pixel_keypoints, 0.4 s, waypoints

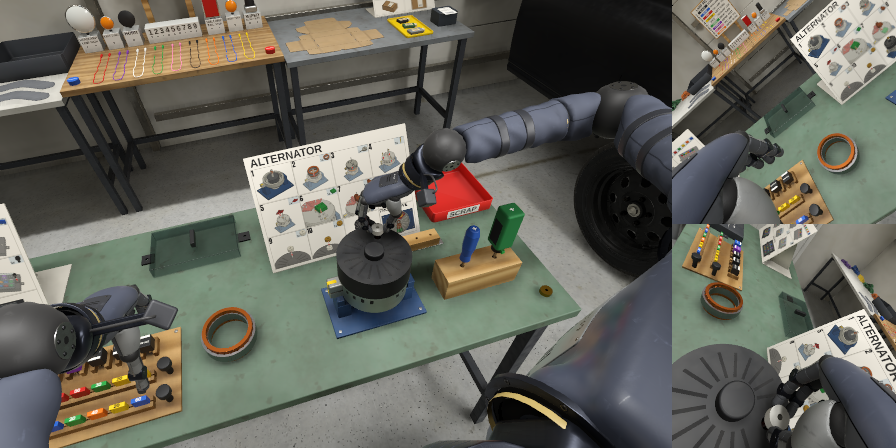R 90 5 817, 4 70 71, -97 -14 20, 16, tips 15 32 124, 24 64 125, 5 62 124, -10 42 57, -21 40 52. L -262 163 530, 5 70 71, 25 68 -68, 96, tips 15 12 123, 21 -106 124, 4 -106 125, -13 -107 122, -28 -104 102. Base. Camera 804, -4 -70 -71

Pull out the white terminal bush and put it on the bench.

R534450419537520430527518427t501518494i498489497m500492497r500501498l500501498 L269601499 B500500500
